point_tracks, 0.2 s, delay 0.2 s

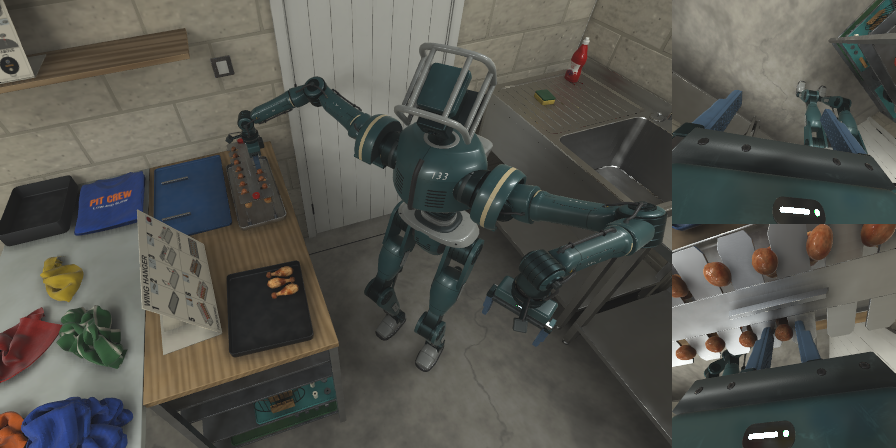R -335 -257 1656, 6 68 73, -32 -68 66, 31. L 398 227 887, 6 68 73, -74 -47 49, 110. Base. Camera 1998, -6 -68 -73
0: (250.0, 138.7, 1.569)
1: (257.3, 165.9, 1.639)
2: (255.1, 158.9, 1.673)
10: (526.3, 294.4, 0.799)
11: (483.9, 306.6, 0.919)
12: (538.6, 340.6, 0.855)
base: (0.000, 0.000, 0.000)

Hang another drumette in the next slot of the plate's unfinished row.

0: (250.4, 135.7, 1.560)
1: (257.8, 163.2, 1.631)
2: (255.5, 156.2, 1.664)
